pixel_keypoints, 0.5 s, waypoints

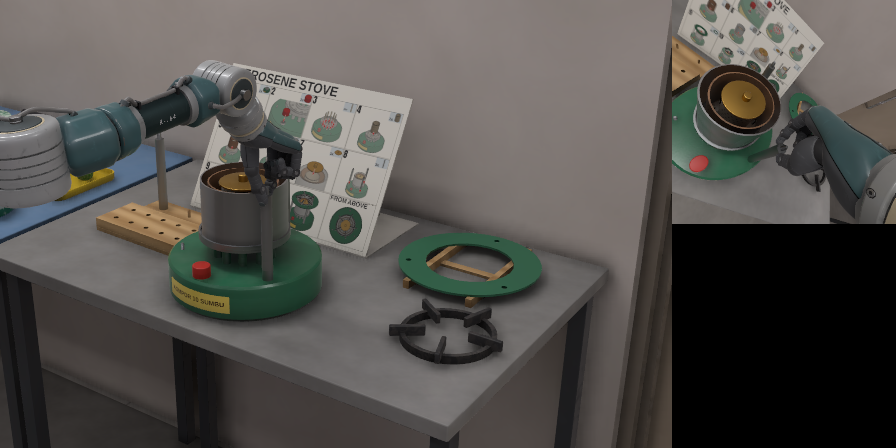R -109 -47 1653, -1 92 39, 60 -31 74, 3, tips 10 34 124, 21 58 125, 7 45 69, -10 41 62, -21 40 56. Base. Camera 840, 1 -91 -40

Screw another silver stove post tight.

R428343500424456499435449501t507496500i494504500m500500500r500500500l500500500 B500500500
